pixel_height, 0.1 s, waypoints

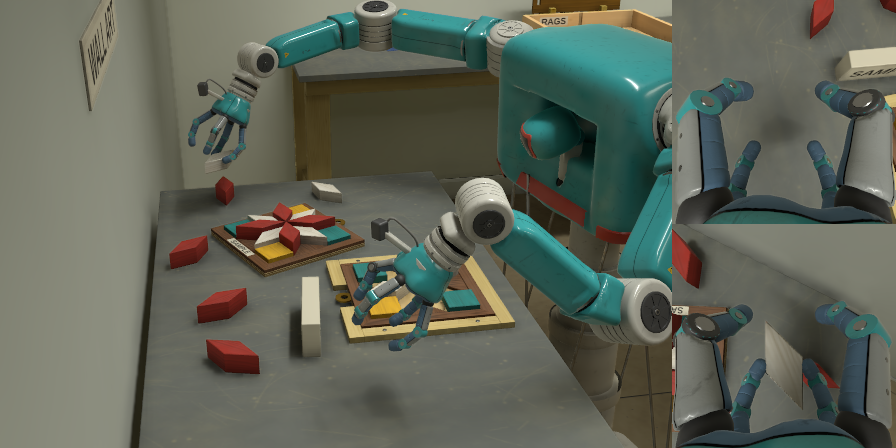R -273 622 1737, -47 82 -34, 6 41 91, 65, tips 0 -45 123, 45 0 123, 0 33 123, -33 0 123. L 47 623 1042, -64 77 5, -50 -46 74, 75, tips 0 45 123, 44 0 123, 0 -44 123, -44 0 123. Base. Camera 759, -1 42 91, 100 2 0

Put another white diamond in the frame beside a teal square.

R212150137500500500486t500500500i501500500m500494498r507500498 L378317136500501500501t500500500i500500500m500500500r500500500 B564500500
